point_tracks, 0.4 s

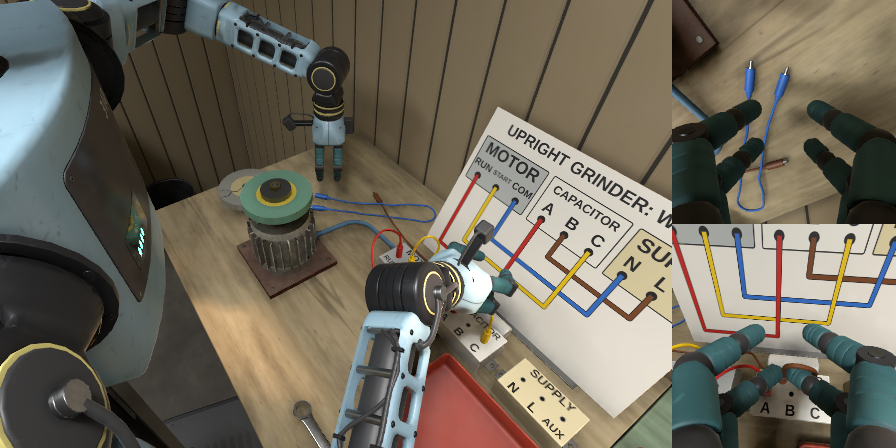R 219 76 616, 65 1 76, 64 54 -55, 29, tips 19 -22 131, 19 22 131, -19 9 128, -19 -9 128. L -16 -122 910, -1 70 71, 0 -71 70, 35, tips 19 26 131, 19 -25 131, -19 -25 132, -19 26 131. Base. Camera 1453, -2 -70 -72
0: (446.6, 282.6, 0.524)
1: (469.5, 264.6, 0.629)
2: (496.8, 284.7, 0.602)
3: (0.019, -0.022, 0.131)
4: (0.019, 0.022, 0.131)
5: (-0.019, 0.009, 0.128)
6: (-0.019, -0.009, 0.128)
10: (327.8, 118.8, 0.824)
11: (327.9, 159.4, 0.929)
12: (327.6, 175.0, 0.891)
13: (0.019, 0.026, 0.131)
14: (0.019, -0.025, 0.131)
15: (-0.019, -0.025, 0.132)
16: (-0.019, 0.026, 0.131)
base: (0.000, 0.000, 0.000)

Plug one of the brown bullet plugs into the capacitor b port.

0: (425.0, 297.0, 0.486)
1: (453.2, 275.3, 0.590)
2: (481.7, 297.3, 0.563)
4: (0.019, 0.023, 0.131)
5: (-0.019, -0.005, 0.121)
6: (-0.019, 0.005, 0.120)
10: (327.6, 118.8, 0.824)
11: (327.7, 159.4, 0.929)
12: (327.5, 175.0, 0.890)
14: (0.019, -0.026, 0.131)
15: (-0.019, -0.026, 0.132)
